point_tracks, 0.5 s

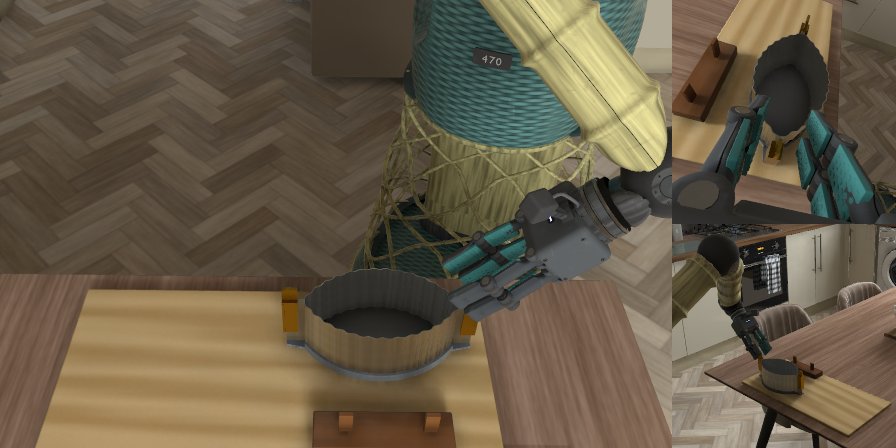R 150 66 789, -73 50 48, 1 -69 72, 39. Camera 710, 2 -72 -69
0: (566.0, 228.9, 0.732)
1: (474.0, 303.0, 0.768)
2: (467.0, 262.9, 0.811)

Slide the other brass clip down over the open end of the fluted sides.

0: (615.9, 168.6, 0.679)
1: (517.0, 260.1, 0.705)
2: (503.0, 204.5, 0.766)
